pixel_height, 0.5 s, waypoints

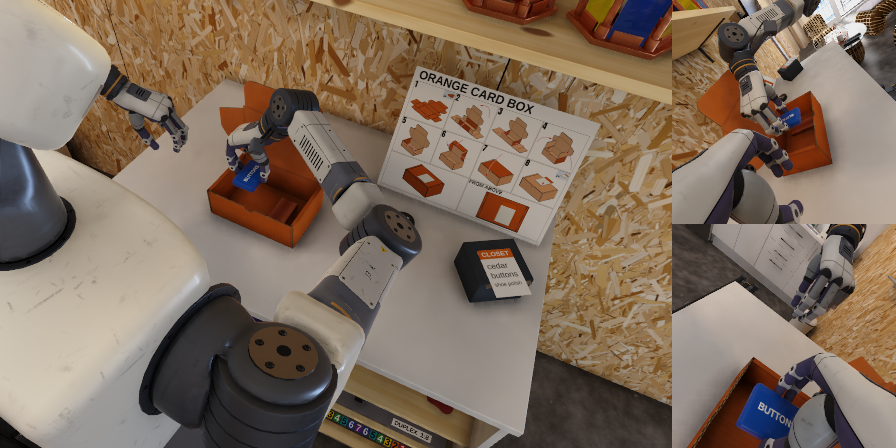R -135 701 724, 0 100 0, -90 0 43, 47, tips 16 7 125, 24 68 126, 7 69 125, -10 43 56, -22 41 51. L -311 666 752, 17 98 -2, -98 17 9, 35, tips 15 -21 124, 24 -72 126, 6 -72 126, -10 -40 66, -22 -39 59. Base. Camera 823, 6 77 64, 100 -8 0

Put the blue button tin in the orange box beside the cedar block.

R249181084500500500486t500520498i499490498m499490497r500500500l501499500 L165143156500500500499t500500500m501501500r500500500l500500500 B500501500
